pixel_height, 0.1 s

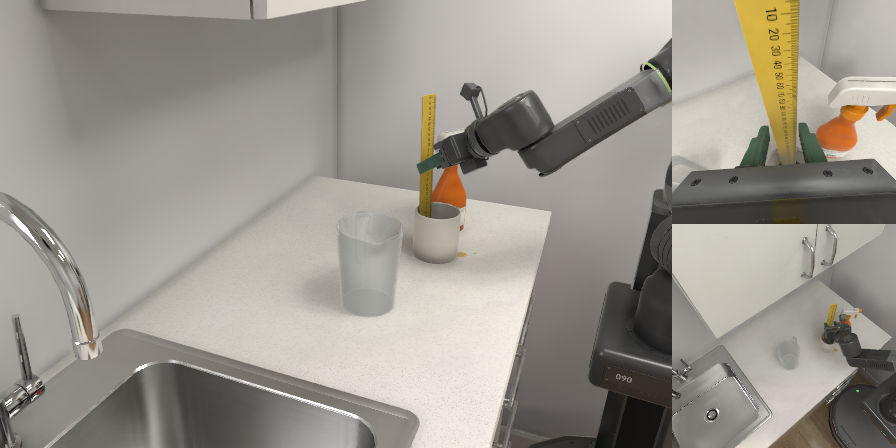R 186 373 1090, -51 57 64, 78 0 62, 38. Camera 558, 0 42 91, 100 0 0

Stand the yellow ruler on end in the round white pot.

R437161194500500500508
